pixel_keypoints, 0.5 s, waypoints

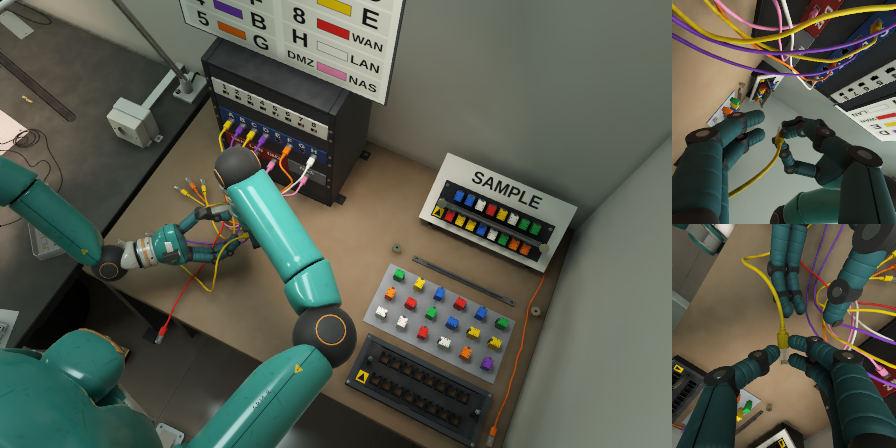R -164 14 1094, -3 44 90, -33 -85 41, 8, tips 0 -13 144, 12 12 145, -12 12 145. L -218 12 1121, 95 -28 17, -14 -82 -56, 42, tips 0 30 145, 12 -29 146, -12 -29 147. Base. Camera 1171, 3 -43 -90

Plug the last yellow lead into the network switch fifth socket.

R410467499418516500415503497t500506497i500495498m500496498 L333532500388490502395523499t500500500i500500500m500500500 B500500500
